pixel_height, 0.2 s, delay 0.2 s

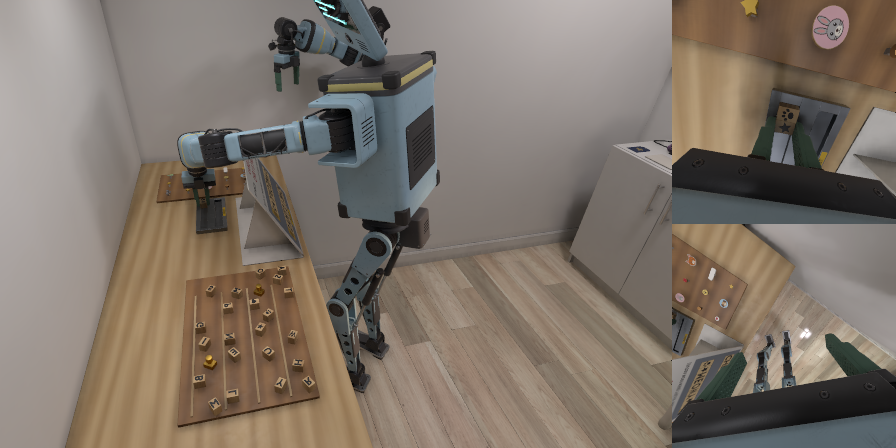R -181 493 1729, 0 100 0, 49 0 87, 110. L -473 820 1353, 0 100 -1, 97 0 25, 24. Base. Camera 849, 1 56 83, 100 -2 0

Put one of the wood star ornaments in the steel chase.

R287084357 L202201028500500500512
